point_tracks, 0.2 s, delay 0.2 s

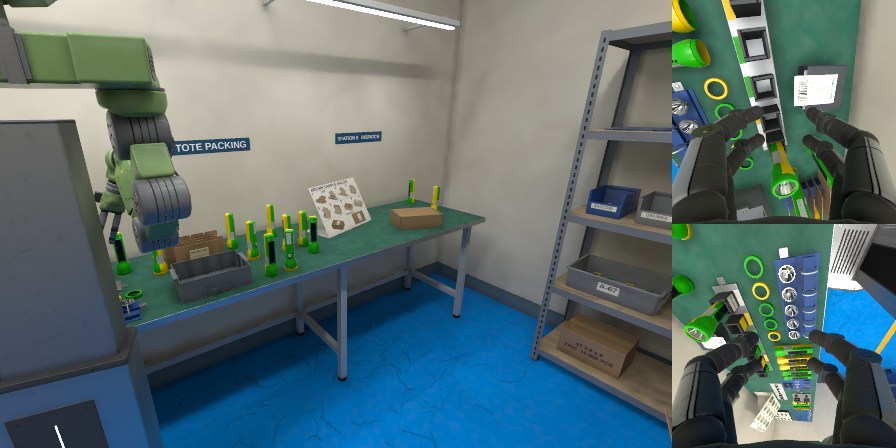R -740 33 1053, -36 91 21, 46 37 -81, 55, tips 18 -36 146, 18 36 147, -18 36 147, -18 -36 147. L -1059 67 1148, -8 87 48, -42 -47 78, 47, tips 19 32 147, 18 -31 147, -18 -31 147, -18 31 147. Base. Camera 654, -1 -95 -32
0: (113.6, 198.9, 1.027)
1: (106.6, 228.7, 1.083)
2: (104.1, 238.0, 1.022)
3: (0.018, -0.036, 0.146)
4: (0.018, 0.036, 0.147)
5: (-0.018, 0.036, 0.147)
6: (-0.018, -0.036, 0.147)
10: (21.0, 211.8, 1.091)
11: (36.9, 237.4, 1.175)
12: (31.0, 247.2, 1.122)
13: (0.019, 0.032, 0.147)
14: (0.018, -0.031, 0.147)
15: (-0.018, -0.031, 0.147)
16: (-0.018, 0.031, 0.147)
base: (0.000, 0.000, 0.000)

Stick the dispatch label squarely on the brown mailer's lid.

0: (113.6, 199.0, 1.027)
1: (106.7, 228.7, 1.084)
2: (104.1, 238.2, 1.022)
4: (0.018, 0.037, 0.147)
10: (28.8, 218.0, 1.148)
11: (43.5, 238.7, 1.243)
12: (39.1, 251.6, 1.185)
13: (0.019, 0.041, 0.147)
14: (0.018, -0.041, 0.147)
15: (-0.018, -0.041, 0.147)
16: (-0.018, 0.041, 0.147)
